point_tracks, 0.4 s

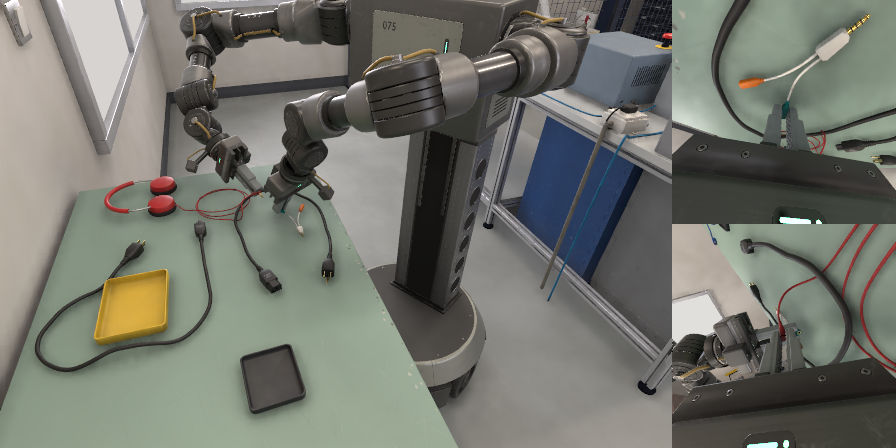R -189 -83 998, 65 73 -19, -34 51 79, 8. L -133 -43 1007, -34 54 77, -64 46 -61, 9. Base. Camera 589, 0 -80 -59
0: (223.9, 151.7, 1.021)
1: (255.8, 184.1, 0.987)
2: (253.6, 190.9, 1.009)
10: (292.2, 173.1, 0.915)
11: (274.5, 207.6, 0.998)
12: (283.2, 202.4, 1.016)
base: (0.000, 0.000, 0.000)

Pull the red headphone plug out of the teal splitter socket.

0: (216.3, 153.3, 1.002)
1: (245.6, 188.9, 0.969)
2: (244.4, 193.6, 0.985)
10: (285.4, 170.8, 0.928)
11: (271.0, 212.6, 0.999)
12: (285.7, 203.8, 1.029)
